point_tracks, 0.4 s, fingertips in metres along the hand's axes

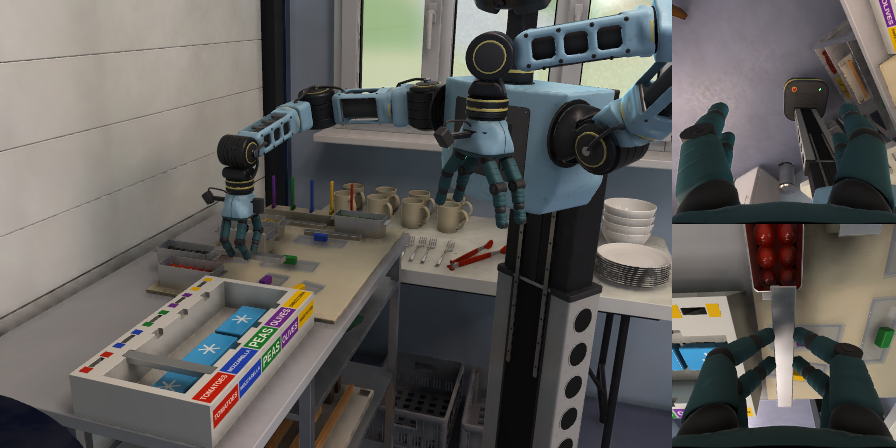R -205 58 1416, -1 95 32, 35 -29 89, 15, tips 18 -16 129, 19 16 130, -19 16 130, -19 -16 130. L 216 -27 977, -1 95 32, -53 -27 81, 112, tips 19 66 131, 19 -66 131, -19 -66 131, -19 66 131. Base. Camera 619, 1 -95 -32
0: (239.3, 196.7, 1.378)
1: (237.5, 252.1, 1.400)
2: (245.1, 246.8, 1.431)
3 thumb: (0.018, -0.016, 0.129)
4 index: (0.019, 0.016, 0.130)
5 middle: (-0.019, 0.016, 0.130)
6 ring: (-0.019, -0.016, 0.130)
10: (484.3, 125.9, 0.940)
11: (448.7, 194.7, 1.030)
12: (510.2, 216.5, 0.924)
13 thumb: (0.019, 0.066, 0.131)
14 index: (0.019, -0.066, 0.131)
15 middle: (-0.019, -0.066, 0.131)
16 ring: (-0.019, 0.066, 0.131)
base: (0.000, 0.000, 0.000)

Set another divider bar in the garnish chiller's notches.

0: (230.7, 215.1, 1.264)
1: (230.6, 273.8, 1.292)
2: (235.3, 270.3, 1.310)
3 thumb: (0.018, 0.004, 0.120)
4 index: (0.019, -0.017, 0.110)
5 middle: (-0.019, -0.017, 0.110)
6 ring: (-0.019, 0.016, 0.111)
10: (484.4, 126.0, 0.939)
11: (448.8, 194.7, 1.030)
12: (510.4, 216.7, 0.924)
